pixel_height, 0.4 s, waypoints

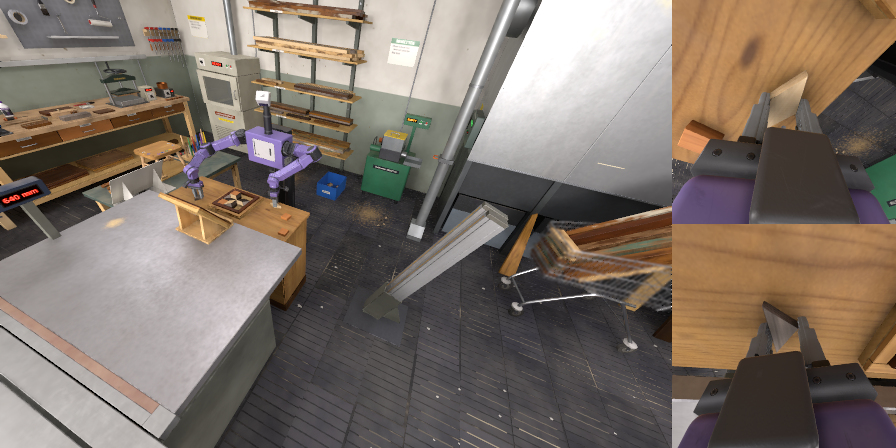R -931 1089 1528, 0 100 0, 99 0 -11, 37. L -355 1090 1501, 0 100 0, 2 0 100, 37. Base. Camera 1115, 6 64 77, 100 -10 0

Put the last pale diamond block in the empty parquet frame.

R198195027500500500490 L271199055500485500491 B500500500
